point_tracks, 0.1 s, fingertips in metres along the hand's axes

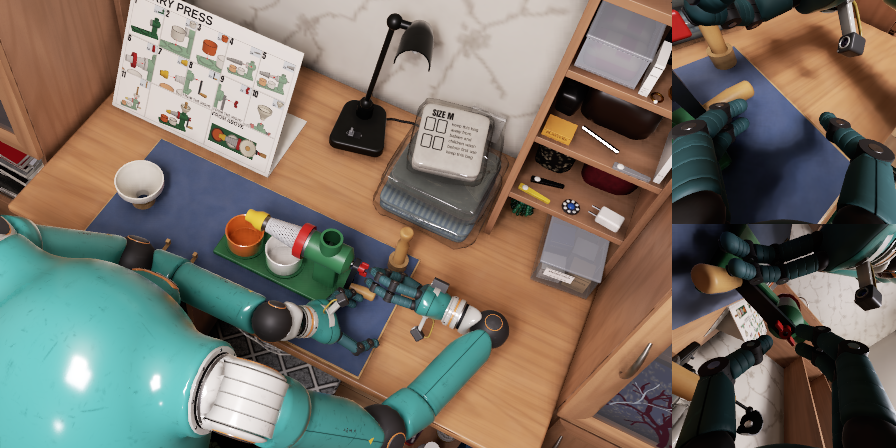R 80 100 1503, -89 -42 18, -28 19 -94, 24, tips 0 -21 145, 12 20 147, -12 20 146. L 53 194 1543, 71 9 70, 37 80 -47, 80, tips 0 49 145, 12 -48 147, -12 -48 147. Base. Camera 1442, 8 -54 -84
0: (433.1, 301.8, 1.482)
1: (378.9, 271.8, 1.524)
2: (373.7, 277.6, 1.482)
3 thumb: (0.000, -0.021, 0.145)
4 index: (0.012, 0.020, 0.147)
5 middle: (-0.012, 0.020, 0.146)
10: (317.7, 320.7, 1.460)
11: (371.5, 342.7, 1.520)
12: (352.3, 299.5, 1.567)
13 thumb: (0.000, 0.049, 0.145)
14 index: (0.012, -0.048, 0.147)
15 middle: (-0.012, -0.048, 0.147)
base: (0.000, 0.000, 0.000)

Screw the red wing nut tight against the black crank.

0: (430.5, 300.3, 1.483)
1: (377.7, 267.3, 1.522)
2: (370.0, 279.2, 1.487)
4 index: (0.012, 0.020, 0.146)
10: (317.7, 321.0, 1.460)
11: (371.6, 342.9, 1.520)
12: (352.2, 299.4, 1.567)
13 thumb: (0.000, 0.050, 0.145)
